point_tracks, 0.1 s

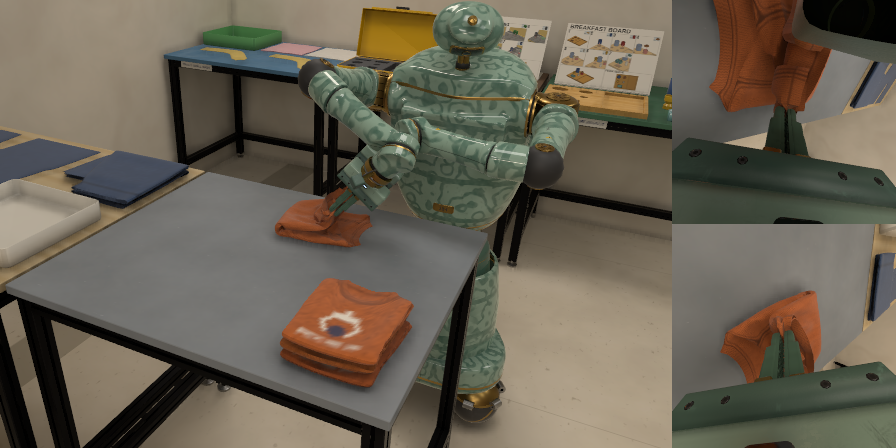R 2 -35 1377, -63 56 54, -69 -72 -7, 4. L 44 -87 1478, -63 56 54, -70 -71 -8, 2. Base. Camera 686, 3 -89 -45
0: (370.4, 176.6, 1.312)
1: (339.5, 211.5, 1.378)
2: (332.4, 204.1, 1.377)
10: (385.9, 157.8, 1.413)
11: (349.8, 184.5, 1.477)
12: (356.1, 191.0, 1.478)
base: (0.000, 0.000, 0.000)

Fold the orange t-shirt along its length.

0: (371.2, 177.8, 1.313)
1: (339.2, 211.6, 1.379)
2: (333.2, 205.2, 1.377)
10: (386.5, 158.7, 1.414)
11: (350.4, 185.4, 1.477)
12: (355.9, 191.2, 1.479)
